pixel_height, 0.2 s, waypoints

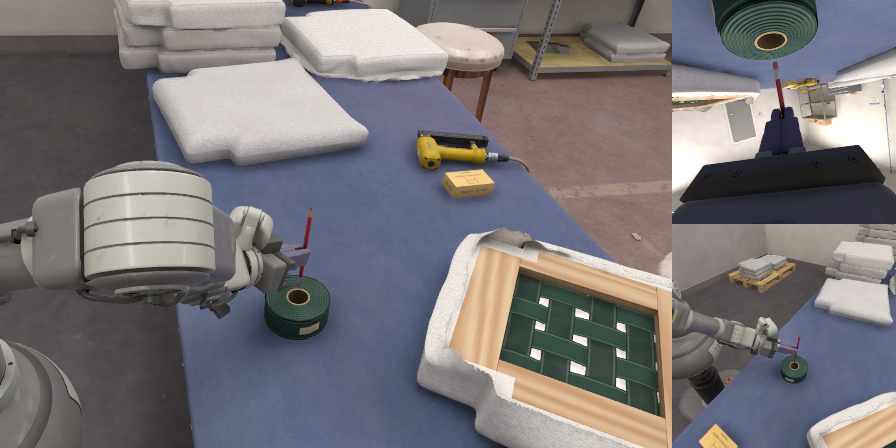R 8 649 757, 61 38 69, -75 0 66, 5. Camera 799, 7 61 79, 99 -11 0

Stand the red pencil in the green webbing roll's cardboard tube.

R298258141500500500495
